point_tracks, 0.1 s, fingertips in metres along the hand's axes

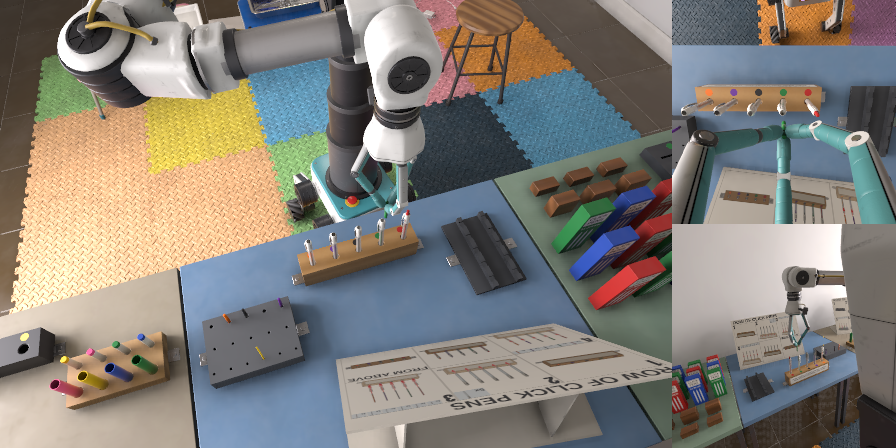R 88 -36 719, 5 53 85, 97 17 -16, 2, tips 0 -8 199, 7 4 200, -5 3 200. Camera 1556, -4 -54 -84
0: (391.2, 155.4, 0.618)
1: (380.0, 201.1, 0.721)
2: (392.9, 203.1, 0.718)
3 thumb: (0.000, -0.008, 0.199)
4 index: (0.007, 0.004, 0.200)
5 middle: (-0.005, 0.003, 0.200)

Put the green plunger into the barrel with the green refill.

0: (389.0, 156.8, 0.628)
1: (378.9, 201.8, 0.731)
2: (390.3, 203.6, 0.728)
3 thumb: (0.000, -0.006, 0.199)
4 index: (0.005, 0.003, 0.198)
5 middle: (-0.002, 0.001, 0.198)
